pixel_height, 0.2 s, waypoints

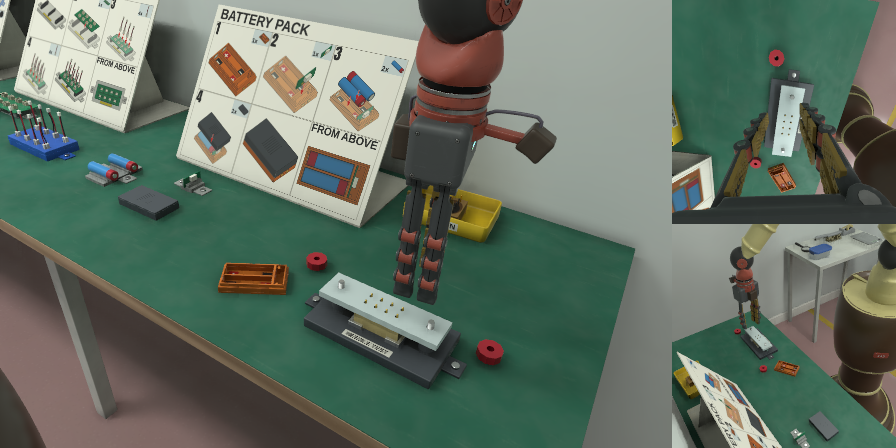R 110 340 442, 0 100 0, -38 0 -92, 48. Base. Camera 452, 2 55 84, 100 -4 0

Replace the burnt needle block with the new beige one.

R474278109500486500498 B500500500
